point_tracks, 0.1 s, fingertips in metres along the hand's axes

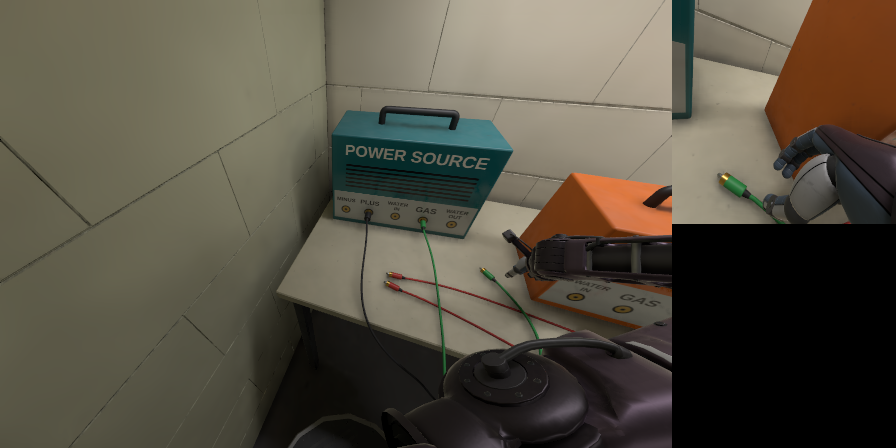R 455 121 569, -10 56 83, 91 -29 30, 25, tips 12 20 104, 20 58 105, 6 58 105, -8 34 55, -18 33 50. Base. Head -28 43. Camera 1360, 0 -73 -68
0: (557.2, 249.0, 0.470)
1: (507.9, 273.8, 0.563)
2: (519.7, 267.6, 0.576)
3 thumb: (0.012, 0.020, 0.104)
4 index: (0.020, 0.058, 0.105)
5 middle: (0.006, 0.058, 0.105)
6 ring: (-0.008, 0.034, 0.055)
7 little: (-0.018, 0.033, 0.050)
base: (0.000, 0.000, 0.000)
head: (-0.483, 0.750)

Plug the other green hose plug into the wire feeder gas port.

0: (557.9, 248.9, 0.469)
1: (508.3, 273.9, 0.561)
2: (520.2, 267.6, 0.575)
3 thumb: (0.013, 0.020, 0.104)
